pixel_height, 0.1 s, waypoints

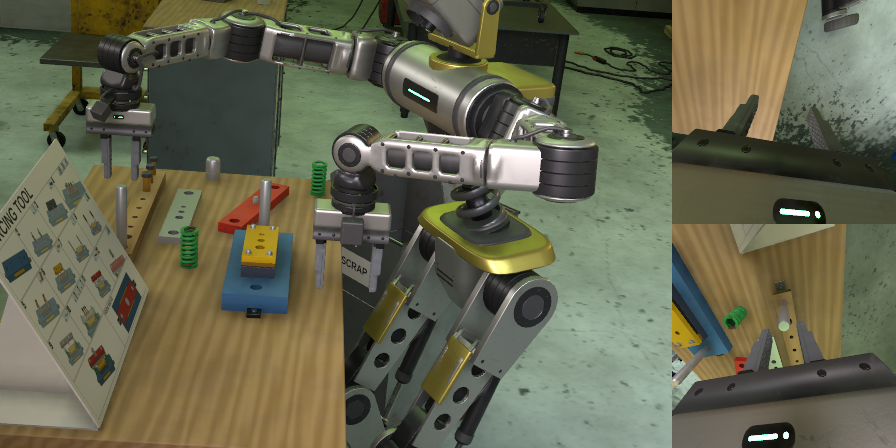R -326 661 1758, 0 100 0, -100 0 -1, 36. L 67 691 1443, 0 100 0, 100 0 0, 68. Base. Camera 833, 3 38 92, 100 -7 0

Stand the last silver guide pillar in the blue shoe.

R120179157500500500500 L345279143501500499500 B500500500
